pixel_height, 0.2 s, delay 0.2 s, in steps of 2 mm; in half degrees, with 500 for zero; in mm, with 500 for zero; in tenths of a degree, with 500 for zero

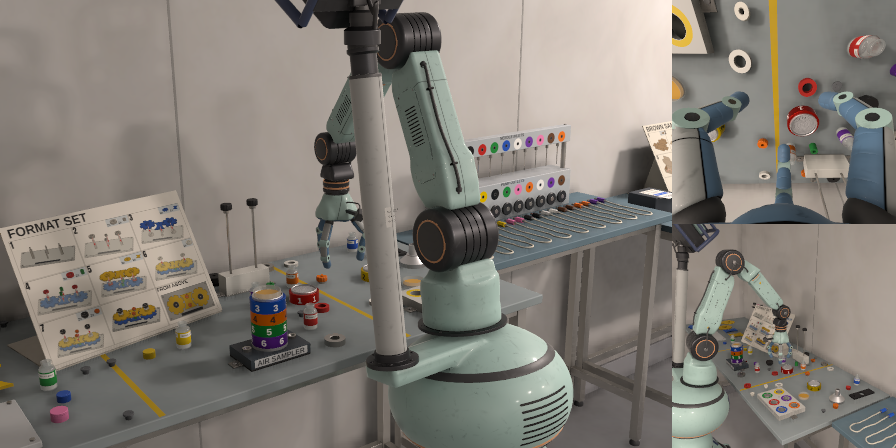R -9 569 1735, -1 100 -1, -100 -1 -9, 87, tips 0 -52 147, 45 26 146, -45 26 147. Base. Camera 1539, -1 27 96, 100 2 0

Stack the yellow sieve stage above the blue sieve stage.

R355254472501500499501t500499500i500500500m499501500 B500500500
